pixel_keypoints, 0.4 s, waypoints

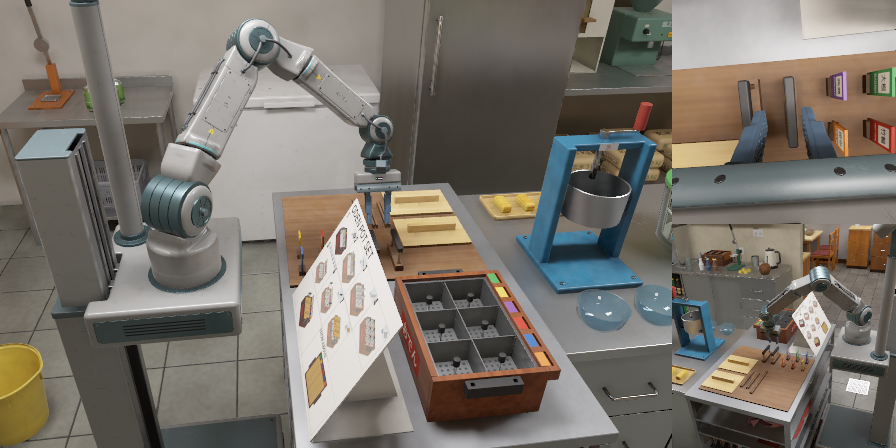R 107 -14 1398, 4 97 23, -99 7 -11, 34. Base. Camera 859, 1 -85 -52

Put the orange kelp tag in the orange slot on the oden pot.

R510418532522486525501488525 B500500500
